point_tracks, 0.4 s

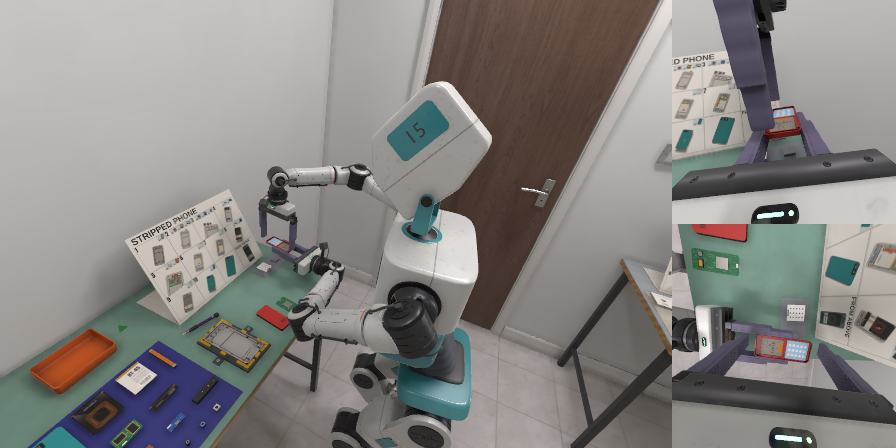R -223 62 1183, -10 85 51, -84 -35 42, 128. L -221 88 1218, -84 -34 42, 53 -40 75, 47. Base. Camera 807, 9 -85 -51
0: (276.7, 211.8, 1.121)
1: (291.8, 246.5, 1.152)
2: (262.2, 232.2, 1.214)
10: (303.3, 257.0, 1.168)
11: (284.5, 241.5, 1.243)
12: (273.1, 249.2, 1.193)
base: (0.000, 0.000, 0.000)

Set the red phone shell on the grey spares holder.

0: (279.1, 214.5, 1.144)
1: (294.1, 248.5, 1.175)
2: (264.9, 234.4, 1.236)
10: (303.4, 257.0, 1.168)
11: (283.6, 242.1, 1.240)
12: (273.9, 248.7, 1.196)
